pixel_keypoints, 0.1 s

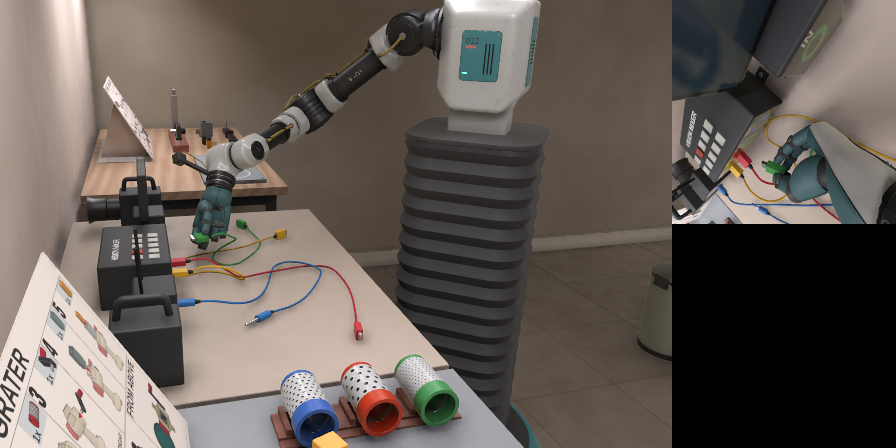R -279 25 1270, 15 45 -88, -36 85 38, 7, tips 14 35 124, 23 57 125, 6 57 125, -10 43 56, -22 42 51. Base. Camera 503, 4 -95 -32

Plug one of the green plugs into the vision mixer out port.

R376493495365518491365531489t501510497i499495498m499495498r500500500l500500500 B500500500
